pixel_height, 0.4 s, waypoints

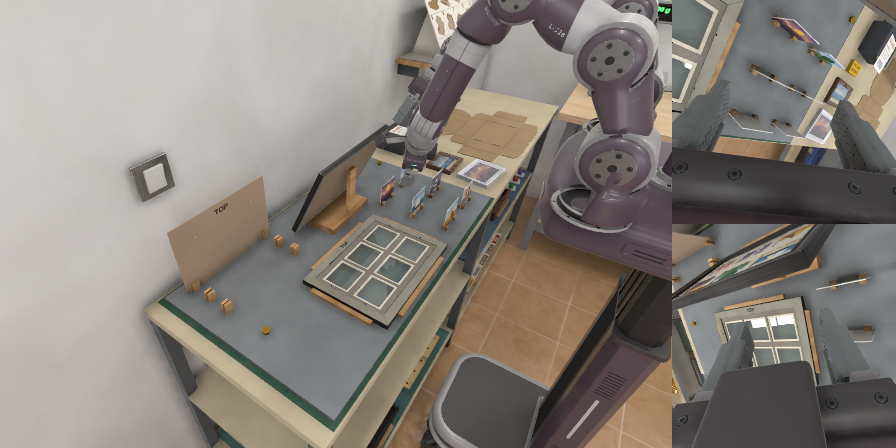R 198 464 1070, -54 83 -15, 54 48 70, 62. L 193 507 896, 1 80 61, 19 -60 78, 92. Base. Camera 758, 0 62 79, 100 0 0

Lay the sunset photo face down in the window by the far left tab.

R413138233551419497500 L415180219514532503500 B500500500
